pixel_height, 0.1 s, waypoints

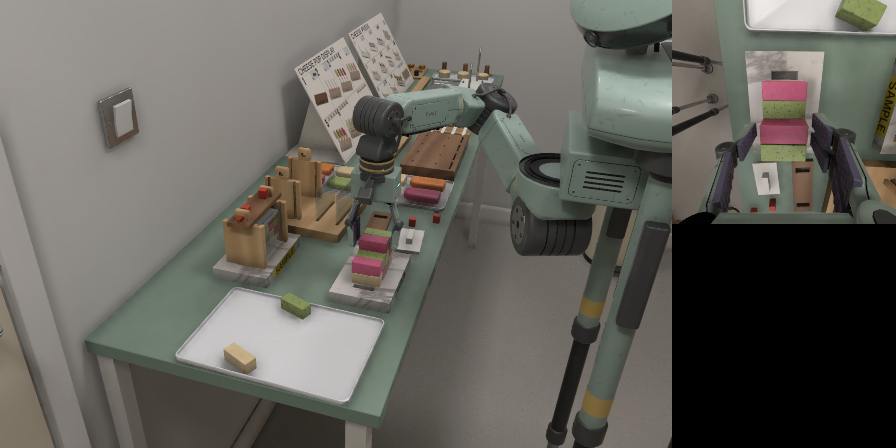R 75 596 1005, 0 100 0, -95 0 32, 68. Base. Camera 694, 0 49 87, 100 0 0

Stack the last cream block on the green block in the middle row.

R373233107500501500500 B500500500
